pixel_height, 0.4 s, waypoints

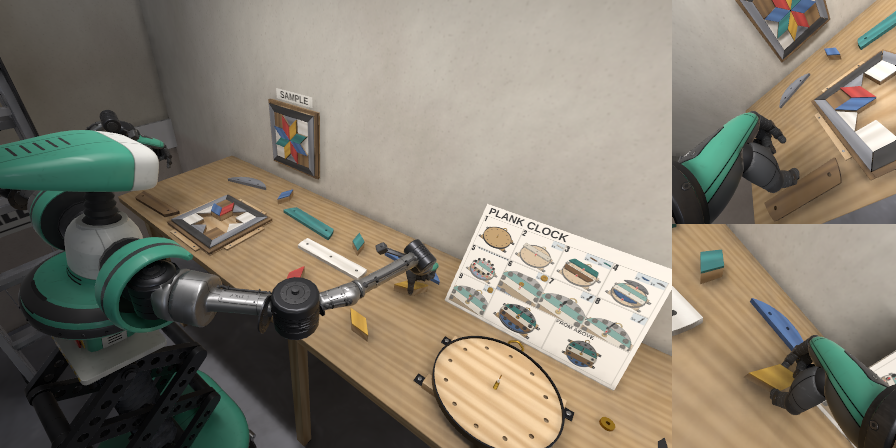R 242 735 753, 0 100 0, 41 0 91, 20, tips 15 22 124, 15 71 125, 6 44 70, -10 40 63, -21 39 56. L -636 578 1183, 0 100 1, -64 1 -76, 28, tips 15 -17 124, 15 -77 126, 6 -43 74, -10 -40 66, -22 -39 59. Base. Camera 764, 1 57 82, 100 -2 0

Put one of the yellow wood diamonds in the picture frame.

R412281039500500500485t501510498i501488498m500500496r500500496l500500497 L159166186500500500501t500499500m500500500r500500500l500500500 B500500500
